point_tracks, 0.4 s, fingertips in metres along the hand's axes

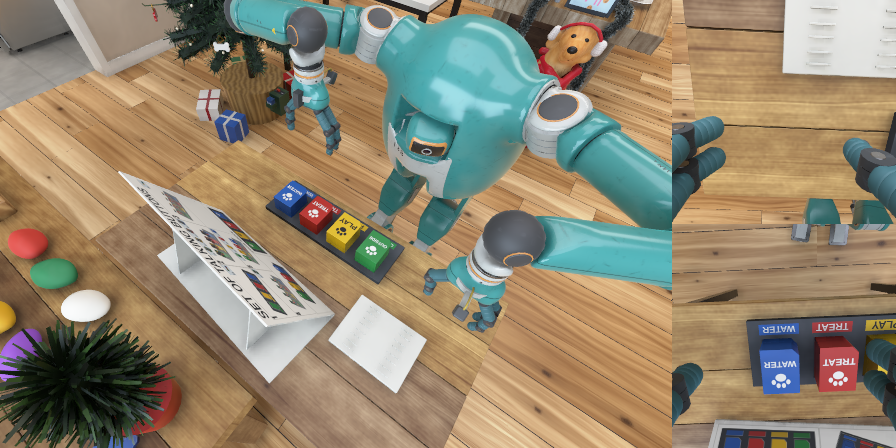R -59 -212 769, -3 58 81, 80 50 -32, 110, tips 0 -64 145, 12 62 147, -12 63 147. L 220 153 610, -4 58 82, -80 -51 32, 80, tips 0 49 146, 12 -48 146, -12 -48 147. Base. Camera 711, 4 -58 -82
0: (308.7, 88.2, 0.672)
1: (289.9, 123.6, 0.791)
2: (332.2, 145.9, 0.748)
3 thumb: (0.000, -0.064, 0.145)
4 index: (0.012, 0.062, 0.147)
5 middle: (-0.012, 0.063, 0.147)
10: (476.7, 275.6, 0.512)
11: (427.9, 288.4, 0.626)
12: (475.9, 319.7, 0.594)
13 thumb: (0.000, 0.049, 0.146)
14 index: (0.012, -0.048, 0.146)
15 middle: (-0.012, -0.048, 0.147)
base: (0.000, 0.000, 0.000)

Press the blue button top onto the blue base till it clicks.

done
